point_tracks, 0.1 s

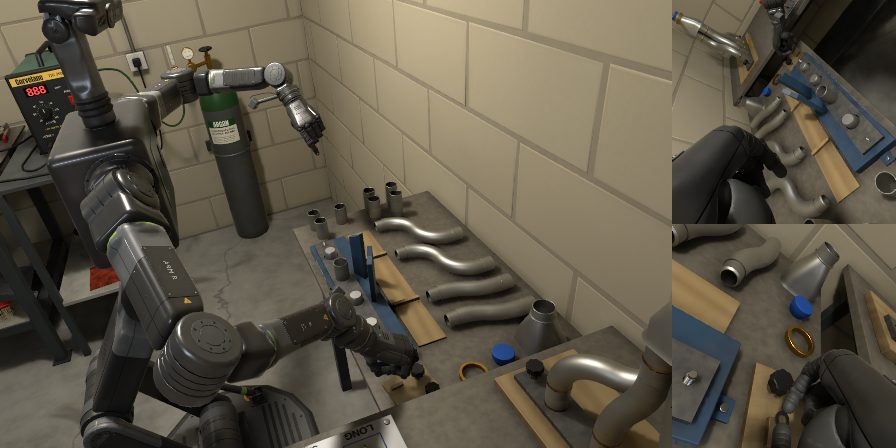R 122 308 1047, 15 85 51, 98 -20 3, 3, tips 18 34 106, 18 59 108, 6 44 65, -10 42 58, -22 41 52. L -67 -222 1473, 40 75 53, -31 -44 84, 32, tips 15 -14 124, 15 -79 125, 6 -44 74, -10 -40 66, -21 -39 60. Base. Camera 876, -13 -83 -53
0: (388.6, 329.5, 0.986)
1: (389.1, 374.1, 1.047)
2: (400.1, 371.8, 1.047)
3: (0.018, 0.034, 0.106)
4: (0.018, 0.059, 0.108)
5: (0.006, 0.044, 0.065)
6: (-0.010, 0.042, 0.058)
7: (-0.022, 0.041, 0.052)
10: (293.6, 110.3, 1.409)
11: (309.5, 143.4, 1.495)
12: (314.4, 149.1, 1.451)
13: (0.015, -0.014, 0.124)
14: (0.015, -0.079, 0.125)
15: (0.006, -0.044, 0.074)
16: (-0.010, -0.040, 0.066)
17: (-0.021, -0.039, 0.060)
base: (0.000, 0.000, 0.000)

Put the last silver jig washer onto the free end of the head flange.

0: (381.8, 310.7, 1.014)
1: (382.7, 354.8, 1.075)
2: (392.4, 352.7, 1.076)
3: (0.018, 0.035, 0.105)
4: (0.019, 0.057, 0.106)
5: (0.006, 0.044, 0.067)
6: (-0.010, 0.042, 0.059)
7: (-0.022, 0.041, 0.054)
10: (293.7, 110.3, 1.410)
11: (309.6, 143.4, 1.496)
12: (314.4, 149.1, 1.452)
14: (0.016, -0.079, 0.125)
17: (-0.021, -0.039, 0.059)
